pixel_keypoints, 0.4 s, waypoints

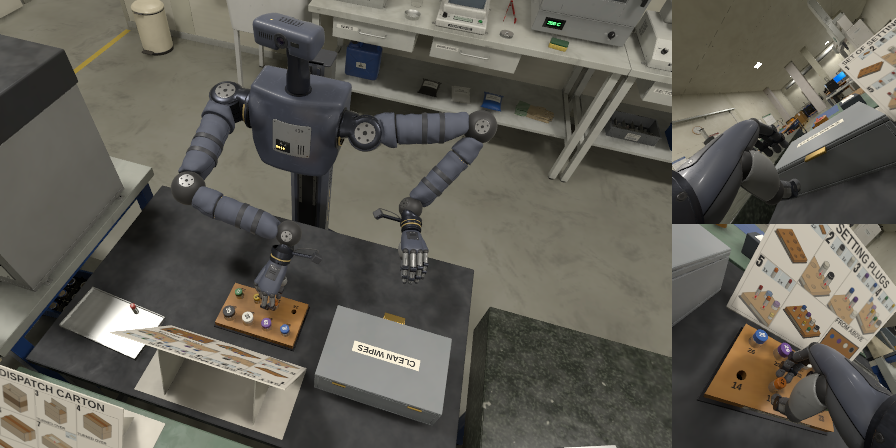R -182 229 1287, -8 66 74, -45 64 -62, 24, tips 15 28 124, 24 66 126, 6 66 125, -10 41 63, -22 40 56. L 199 152 1248, -9 99 8, 0 -8 100, 50, tips 15 -15 124, 21 -79 126, 4 -79 125, -12 -80 122, -27 -82 110. Base. Camera 2005, 6 -63 -77

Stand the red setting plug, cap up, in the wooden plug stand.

R438574492442600495434619490t499500500i500500500m500500500r500499503l501500503 L572516500565573497569579504t500499500i500500500m500500500r500500500l500500500 B500500500
